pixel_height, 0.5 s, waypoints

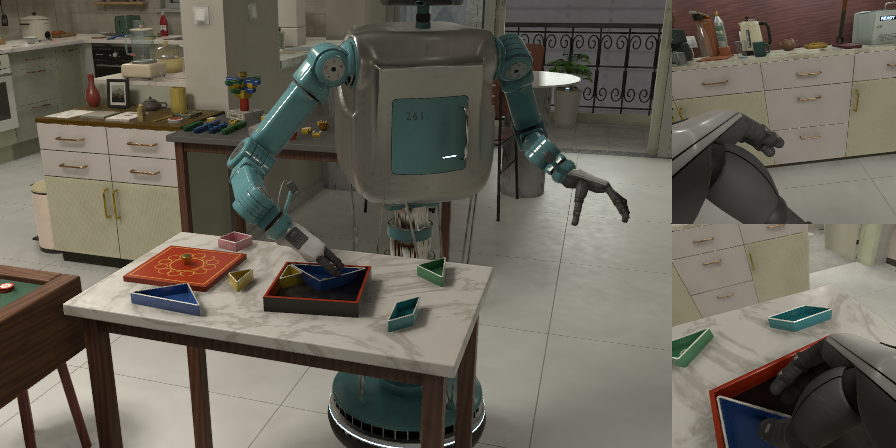R -18 605 1515, 48 70 52, 56 21 -80, 27, tips 15 26 124, 24 68 125, 7 68 125. L 631 562 1683, 5 78 -62, -99 13 8, 96, tips 15 12 123, 21 -106 124, 4 -106 125. Base. Camera 668, 0 32 95, 100 1 0

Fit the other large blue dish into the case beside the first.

R241261076445518526502t500498500i500501500m500500500 L599217107
